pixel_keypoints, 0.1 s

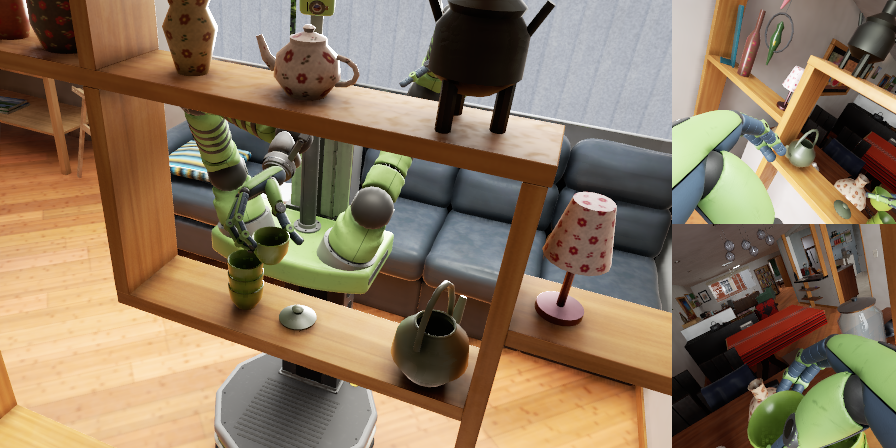R -111 29 1036, 28 90 -33, -88 11 -46, 74, tips 15 -6 145, 23 83 144, 6 83 144. L 198 -293 1271, -66 73 -17, -62 -40 68, 118, tips 15 27 141, 23 -110 144, 6 -110 144. Camera 721, 6 -86 -51

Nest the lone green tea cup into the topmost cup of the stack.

R403426510437509508397517515t500508501i499492499m500496499 L623244500567289500612312500
